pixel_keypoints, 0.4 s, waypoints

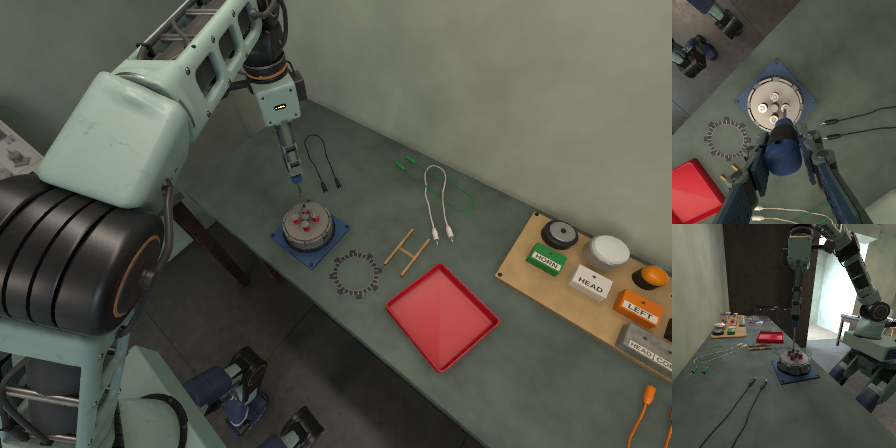R -90 -131 605, 7 54 84, -37 -77 53, 31. Base. Camera 689, -9 -53 -84

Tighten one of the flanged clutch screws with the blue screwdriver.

R441330508458415511452395504 B500500500
